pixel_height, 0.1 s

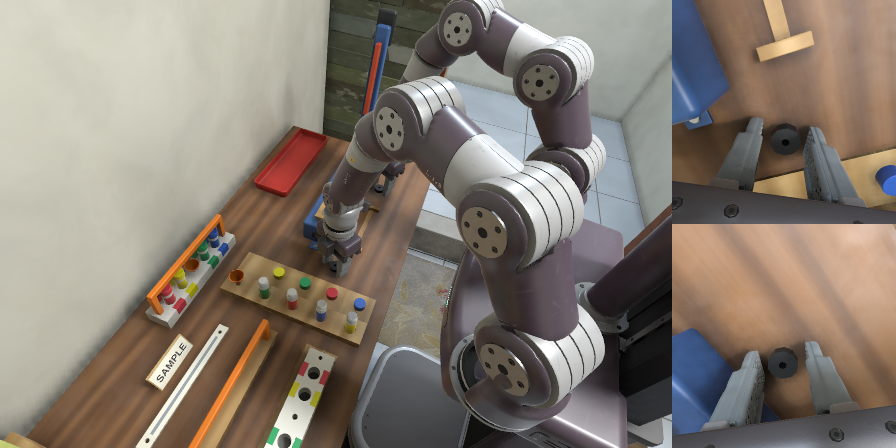R 181 710 782, 3 100 8, 66 4 -75, 40. L 52 714 508, 1 100 0, 66 0 -75, 40. Base. Camera 730, 6 75 66, 100 -8 0

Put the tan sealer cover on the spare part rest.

R380185021500500500500 L334263017500500500500 B500500500
